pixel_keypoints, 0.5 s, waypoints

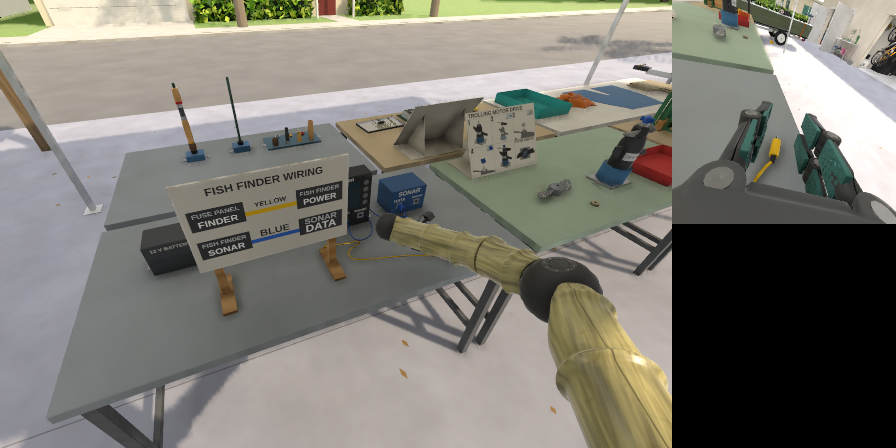R 379 71 997, 93 27 24, 2 63 -78, 41. Base. Head 21 39. Camera 753, 0 -78 -63

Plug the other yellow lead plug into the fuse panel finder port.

R583521507611526507617545507 B500500500 E499500
